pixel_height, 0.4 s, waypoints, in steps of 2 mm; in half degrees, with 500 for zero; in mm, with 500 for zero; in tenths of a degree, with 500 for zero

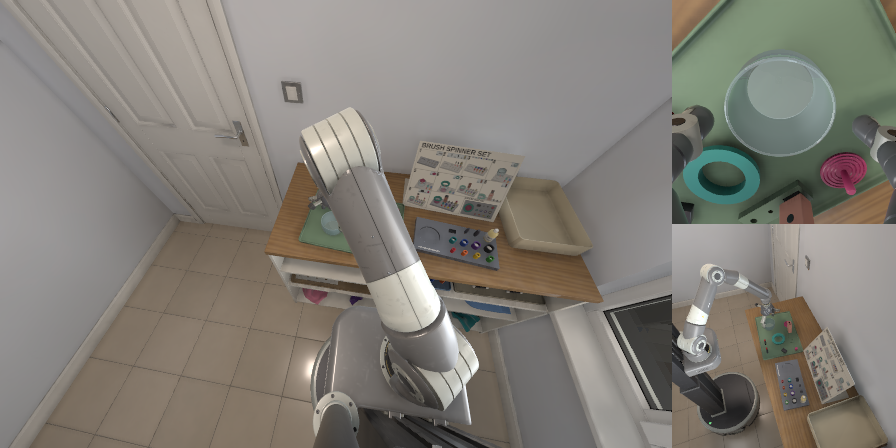R -16 768 561, -1 100 2, -56 -2 82, 114, tips 0 -70 176, 30 123 158, 0 68 178, -30 125 157. Base. Camera 1724, 0 83 56, 100 0 0

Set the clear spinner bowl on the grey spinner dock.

R332218469500500500501t500500500i500502498m500500500r500500500 B500500500
